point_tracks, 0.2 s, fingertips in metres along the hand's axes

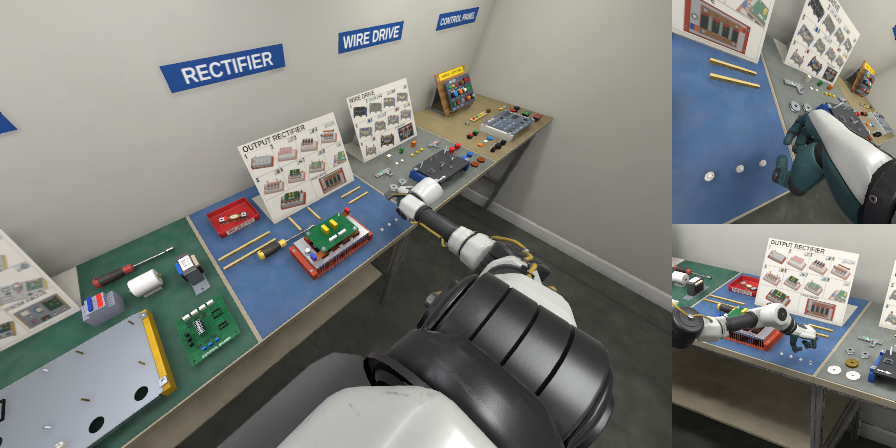R 242 -55 922, -1 60 80, -4 -80 60, 8, tips 17 31 106, 18 63 108, 6 43 74, -10 40 66, -21 40 59. Base. Head -40 48. Camera 699, 0 -67 -74
0: (406.3, 185.4, 0.827)
1: (399.4, 211.2, 0.914)
2: (398.0, 205.7, 0.931)
3 thumb: (0.017, 0.031, 0.106)
4 index: (0.018, 0.063, 0.108)
5 middle: (0.006, 0.043, 0.074)
6 ring: (-0.010, 0.040, 0.066)
7 little: (-0.021, 0.040, 0.059)
base: (0.000, 0.000, 0.000)
head: (-0.696, 0.835)

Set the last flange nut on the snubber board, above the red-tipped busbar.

0: (410.4, 188.0, 0.857)
1: (403.5, 212.8, 0.944)
2: (402.3, 207.3, 0.961)
3 thumb: (0.017, 0.030, 0.107)
4 index: (0.018, 0.064, 0.108)
5 middle: (0.006, 0.044, 0.075)
7 little: (-0.022, 0.039, 0.060)
